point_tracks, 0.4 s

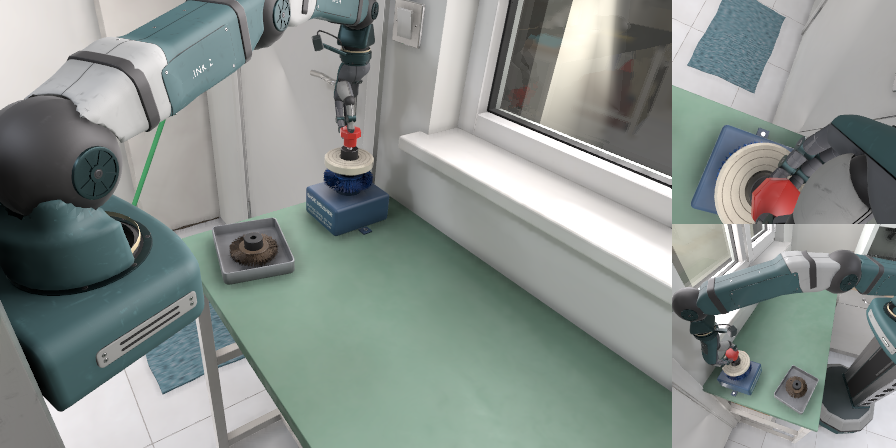R 27 -201 1061, 9 99 -6, -17 7 98, 29, tips 14 27 123, 22 69 125, 4 72 126. Camera 625, 3 -84 -55
0: (342.4, 73.2, 1.068)
1: (349.8, 125.4, 1.038)
2: (345.3, 131.3, 1.085)
3: (0.014, 0.027, 0.123)
4: (0.022, 0.069, 0.125)
5: (0.004, 0.072, 0.126)

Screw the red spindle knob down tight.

0: (374.8, 77.4, 1.051)
1: (344.9, 126.1, 1.047)
2: (353.0, 131.7, 1.073)
3: (0.016, 0.036, 0.121)
4: (0.020, 0.060, 0.123)
5: (0.004, 0.063, 0.124)
